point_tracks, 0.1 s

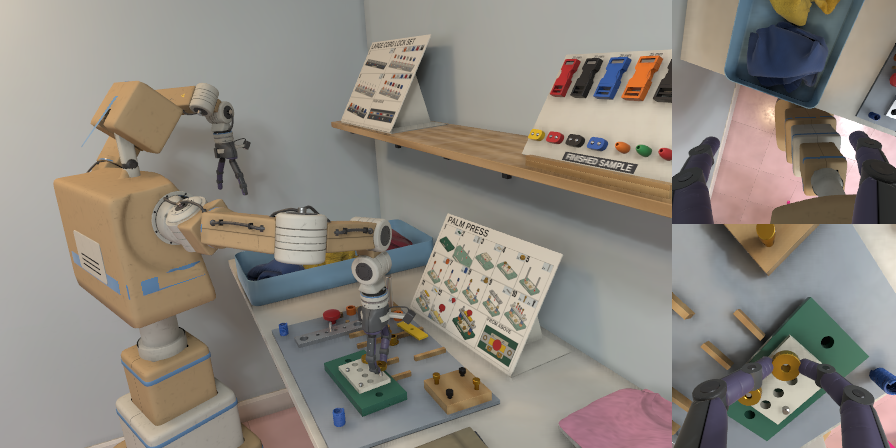R 99 311 1179, 10 95 30, -43 32 -85, 22, tips 0 -18 146, 0 21 146. L -329 -113 1662, 10 95 30, 67 16 -73, 126, tips 0 75 146, 0 -74 147. Base. Camera 1497, -10 -95 -30
0: (375.0, 313.8, 1.143)
1: (382.5, 356.9, 1.196)
2: (375.9, 367.0, 1.161)
3: (0.000, -0.018, 0.146)
4: (0.000, 0.021, 0.146)
10: (224.7, 149.4, 1.625)
11: (243.4, 189.8, 1.609)
12: (219.1, 184.5, 1.715)
13: (0.000, 0.075, 0.146)
14: (0.000, -0.074, 0.147)
base: (0.000, 0.000, 0.000)

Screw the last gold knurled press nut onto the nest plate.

0: (375.3, 314.8, 1.144)
1: (381.7, 359.5, 1.192)
2: (377.4, 366.0, 1.169)
3: (0.000, -0.002, 0.140)
4: (0.000, -0.002, 0.137)
10: (224.6, 149.5, 1.626)
11: (243.4, 189.8, 1.609)
12: (219.2, 184.6, 1.715)
